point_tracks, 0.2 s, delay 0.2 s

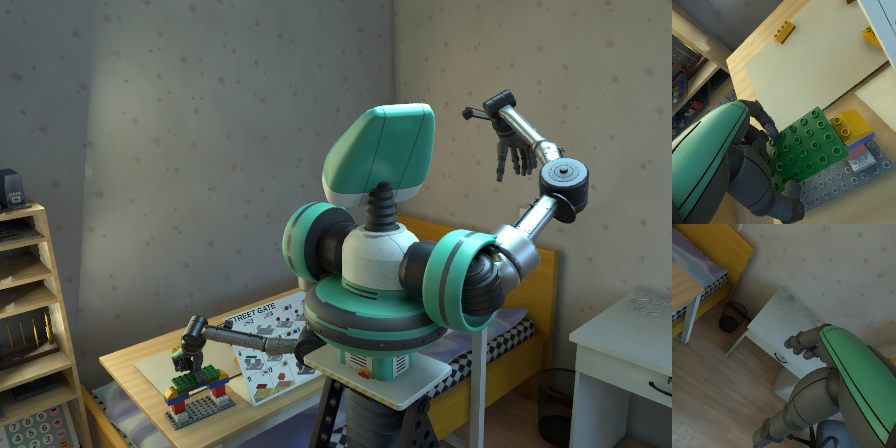R 479 -137 1483, 4 96 27, 70 -22 68, 96, tips 15 -12 123, 21 106 124, 4 106 125, -13 107 122, -28 104 102. L -416 458 1602, 7 97 24, 59 15 -79, 35, tips 15 -12 110, 16 -77 104, 6 -45 63, -10 -43 56, -22 -42 51. Base. Camera 971, -4 -96 -27
0: (511.2, 129.1, 1.450)
1: (498.7, 176.5, 1.443)
2: (518.9, 169.8, 1.522)
3: (0.015, -0.012, 0.123)
4: (0.021, 0.106, 0.124)
5: (0.004, 0.106, 0.125)
6: (-0.013, 0.107, 0.122)
7: (-0.028, 0.104, 0.102)
10: (189.2, 340.1, 1.573)
11: (198.4, 380.6, 1.580)
12: (191.4, 373.6, 1.624)
13: (0.015, -0.012, 0.110)
14: (0.016, -0.077, 0.104)
15: (0.006, -0.045, 0.063)
16: (-0.010, -0.043, 0.056)
17: (-0.022, -0.042, 0.051)
base: (0.000, 0.000, 0.000)

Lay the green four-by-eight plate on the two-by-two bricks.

0: (509.5, 128.7, 1.452)
1: (497.2, 176.2, 1.445)
2: (517.4, 169.4, 1.524)
10: (189.9, 345.7, 1.579)
11: (198.9, 385.3, 1.589)
12: (194.0, 380.6, 1.621)
13: (0.017, -0.034, 0.105)
14: (0.019, -0.061, 0.101)
15: (0.006, -0.045, 0.064)
